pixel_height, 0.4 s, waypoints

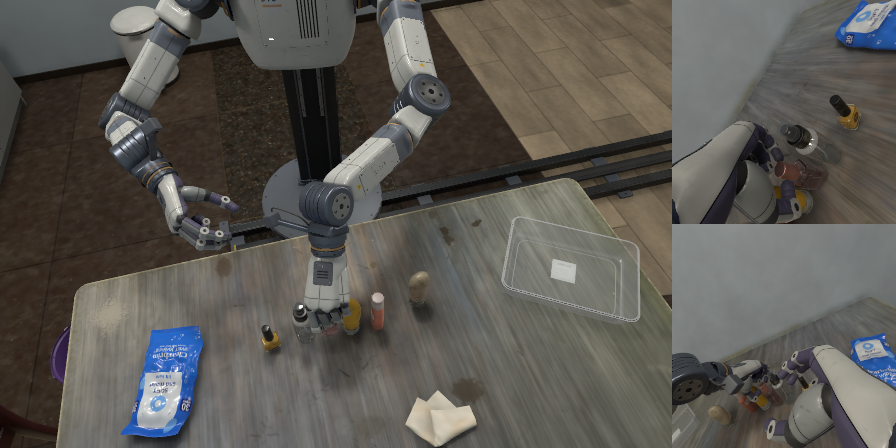R -237 668 516, 90 42 -9, -9 0 -100, 51, tips 15 14 124, 23 80 125, 6 81 125, -10 40 66, -22 39 60. L -62 802 396, 13 99 -3, 19 0 98, 14, tips 17 -26 106, 18 -67 107, 6 -44 75, -10 -40 66, -21 -39 60. Base. Camera 888, -5 80 60, 100 6 0

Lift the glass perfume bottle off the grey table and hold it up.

R227221220500500500501t500500500i500500500m500500500r500500499l501500499 L327312086500500500493t500496500i500505500m500500499r500500500l500500500 B500500500
